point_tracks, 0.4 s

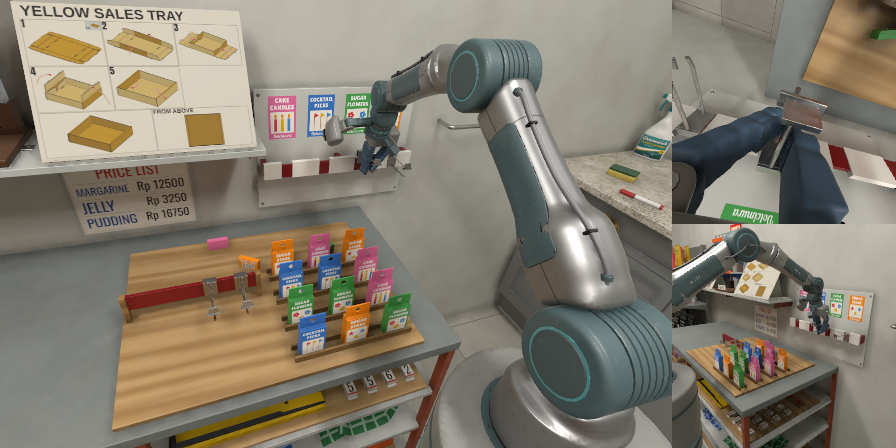R 89 -167 1119, -17 60 78, -94 15 -32, 3. Base. Camera 1507, 7 -82 -57
0: (375.2, 136.0, 1.025)
1: (368.3, 166.9, 1.123)
2: (361.4, 167.6, 1.115)
base: (0.000, 0.000, 0.000)

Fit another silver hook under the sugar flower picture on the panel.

0: (373.9, 134.3, 1.036)
1: (367.1, 165.0, 1.134)
2: (361.0, 165.7, 1.128)
